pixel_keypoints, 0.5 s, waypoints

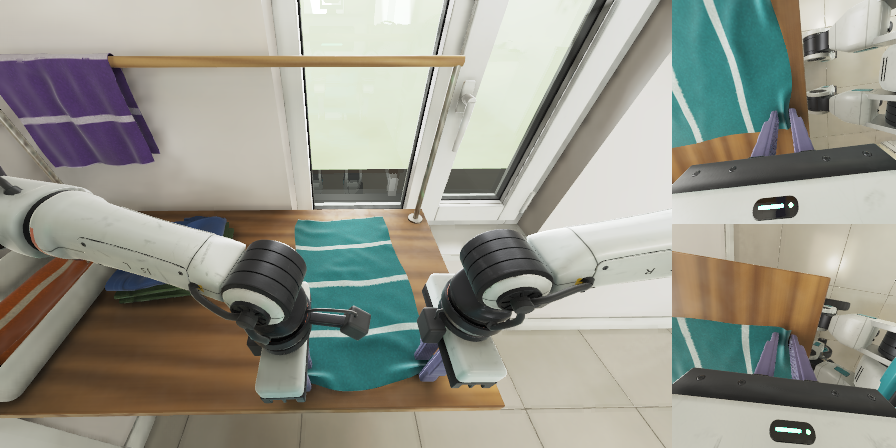R 149 233 421, -4 73 68, 1 68 -73, 21. L -53 242 410, 4 73 68, 2 68 -73, 21. Base. Head 0 42. Camera 468, 0 -74 -67

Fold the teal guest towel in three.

R612657513585692498590717523 L455672513467731524468705497 B500500500 E499500
